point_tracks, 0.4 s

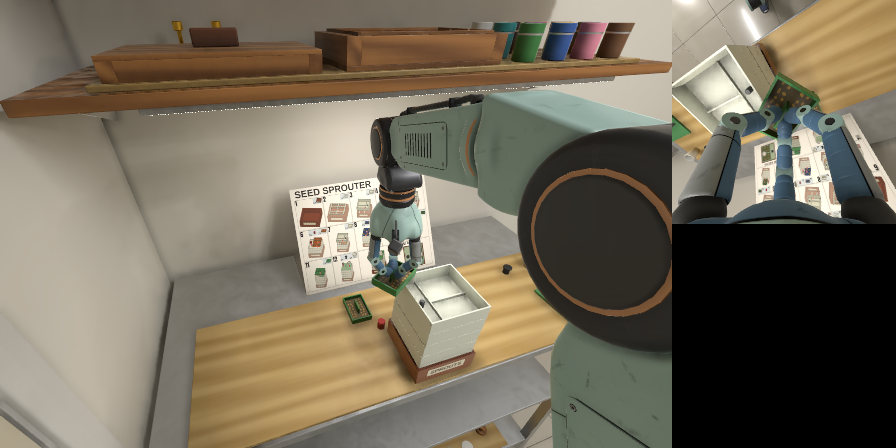R 111 88 596, 6 86 51, -77 -29 57, 1, tips 0 -11 146, 7 4 144, -6 4 145. Base. Head -16 34. Camera 662, 0 -83 -56
0: (394.9, 214.7, 0.534)
1: (397.1, 270.7, 0.590)
2: (387.5, 266.5, 0.602)
3: (0.000, -0.011, 0.146)
4: (0.007, 0.004, 0.144)
5: (-0.006, 0.004, 0.145)
base: (0.000, 0.000, 0.000)
head: (-0.279, 0.595)

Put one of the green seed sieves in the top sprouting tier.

0: (452.5, 221.5, 0.520)
1: (447.0, 280.2, 0.571)
2: (439.3, 274.2, 0.586)
3: (0.000, -0.001, 0.141)
4: (0.000, -0.003, 0.139)
5: (0.001, -0.004, 0.139)
